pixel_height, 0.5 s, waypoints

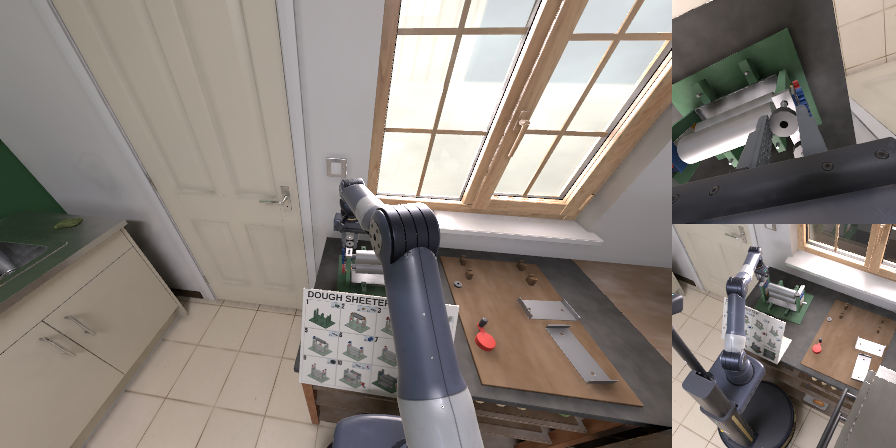R 51 563 603, 0 100 -1, -98 1 18, 29. Base. Camera 798, 0 61 79, 100 0 0

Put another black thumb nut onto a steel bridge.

R348245223500500500490 B500500500
